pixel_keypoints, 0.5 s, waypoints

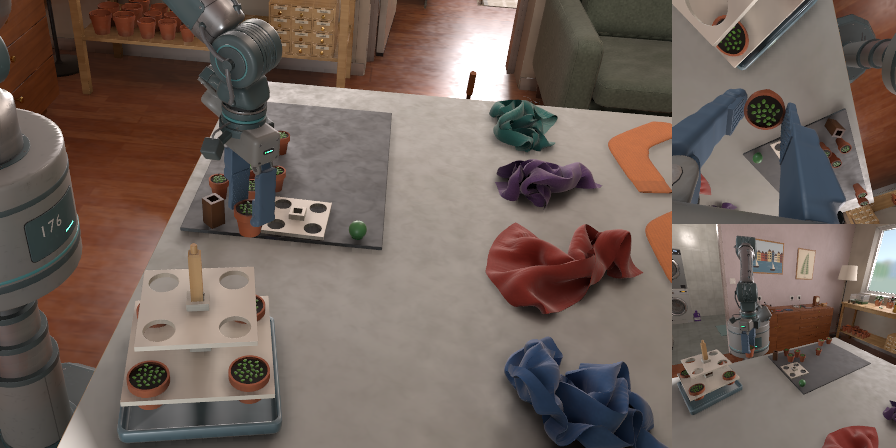R -147 -35 1154, -11 78 62, -66 -52 54, 46. Base. Camera 1679, 5 -82 -57

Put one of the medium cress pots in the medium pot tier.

R390404401399526407379494407 B500500500
